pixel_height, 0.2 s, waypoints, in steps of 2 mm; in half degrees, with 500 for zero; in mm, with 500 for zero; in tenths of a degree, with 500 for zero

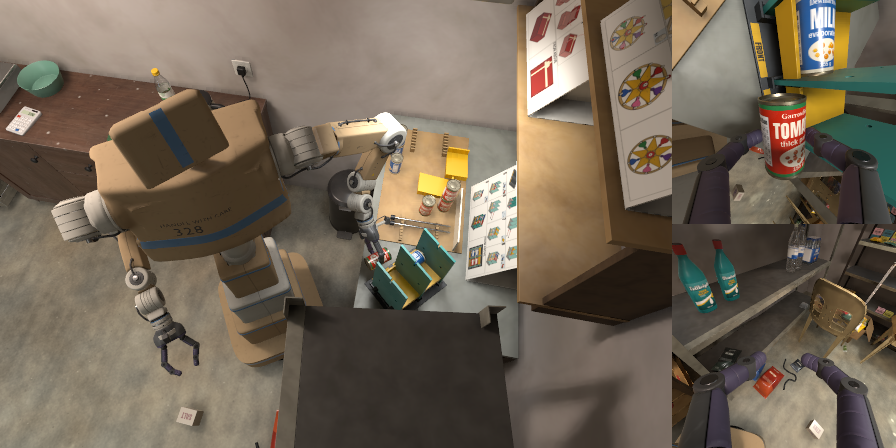R -480 1316 148, 41 52 -75, -86 -6 -51, 40, tips 0 -29 146, 0 28 147. L 132 1376 533, 28 81 -51, 40 -58 -70, 45, tips 0 31 145, 0 -31 146. Base. Camera 2306, -1 90 44, 100 1 0

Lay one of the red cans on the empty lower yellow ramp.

R186366495500500500501t500501500i500501499 L379258466500500500485t500468487i500545479 B500500500
